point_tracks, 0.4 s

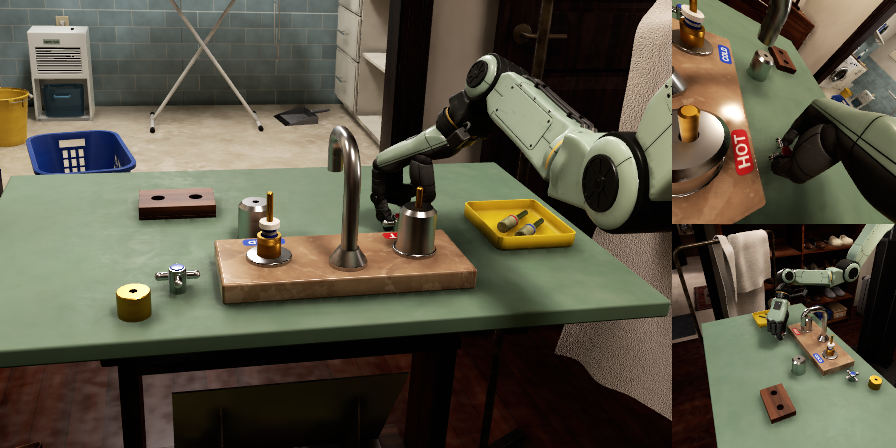R 99 -3 1197, -4 92 38, -85 -23 47, 8, tips 20 37 149, 21 74 151, 8 52 89, -13 48 80. Base. Camera 1278, 4 -92 -39
0: (404.5, 146.9, 1.152)
1: (406.8, 223.4, 1.191)
2: (390.8, 219.3, 1.204)
3: (0.020, 0.037, 0.149)
4: (0.021, 0.074, 0.151)
5: (0.008, 0.052, 0.089)
6: (-0.013, 0.048, 0.080)
base: (0.000, 0.000, 0.000)

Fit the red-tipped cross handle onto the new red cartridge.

0: (404.7, 142.0, 1.149)
1: (404.8, 218.2, 1.190)
2: (393.2, 215.3, 1.199)
3: (0.020, 0.044, 0.147)
4: (0.022, 0.068, 0.148)
5: (0.008, 0.052, 0.083)
6: (-0.013, 0.049, 0.074)
